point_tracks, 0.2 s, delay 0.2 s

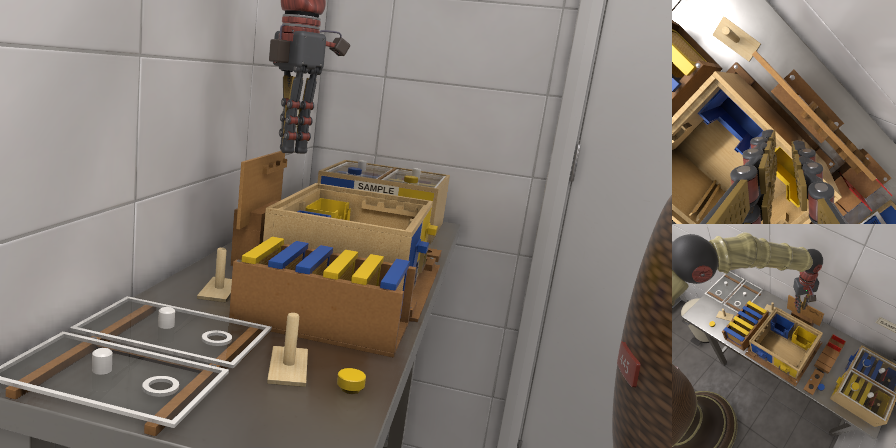R -77 -143 1109, -10 97 22, -55 -24 80, 16. Base. Camera 349, 11 -97 -24
0: (296.2, 67.8, 1.082)
1: (295.2, 141.1, 1.094)
2: (284.8, 138.2, 1.123)
base: (0.000, 0.000, 0.000)

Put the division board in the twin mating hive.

0: (276.6, 64.0, 1.092)
1: (279.8, 136.6, 1.113)
2: (261.8, 133.7, 1.127)
